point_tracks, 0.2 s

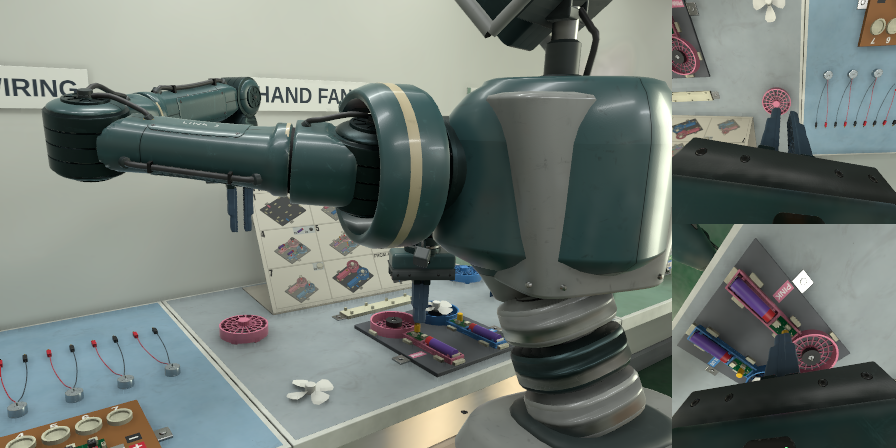R 151 166 946, -1 98 21, -100 0 -5, 0. L -161 0 879, -1 98 22, -95 6 -30, 12. Base. Camera 417, 1 -98 -21
0: (421.2, 250.1, 0.922)
1: (423.5, 313.9, 0.947)
2: (412.6, 314.0, 0.946)
10: (237.7, 151.4, 0.853)
11: (230.4, 223.4, 0.874)
12: (249.2, 222.3, 0.883)
base: (0.000, 0.000, 0.000)

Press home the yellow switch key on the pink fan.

0: (421.2, 250.3, 0.921)
1: (423.6, 314.1, 0.947)
2: (412.7, 314.2, 0.946)
10: (237.7, 151.4, 0.853)
11: (230.3, 223.4, 0.874)
12: (249.2, 222.4, 0.883)
